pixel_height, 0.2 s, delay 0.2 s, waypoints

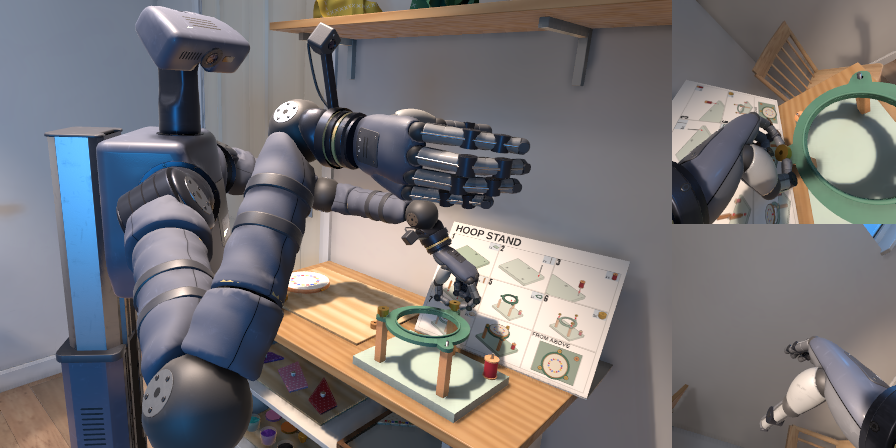R 152 45 481, 100 0 -3, -3 7 -100, 96, tips 15 -12 123, 21 106 124, 4 106 125, -13 107 122, -28 104 102. L 283 468 1036, 0 100 1, -84 -1 54, 10, tips 18 -29 107, 18 -63 108, 6 -43 65, -9 -40 58, -21 -40 52. Base. Camera 600, 1 26 96, 100 -4 0

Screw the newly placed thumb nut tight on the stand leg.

R495141555 L455308133499576500490t500492497i501510496m500499498r499499499l500500499 B500500500
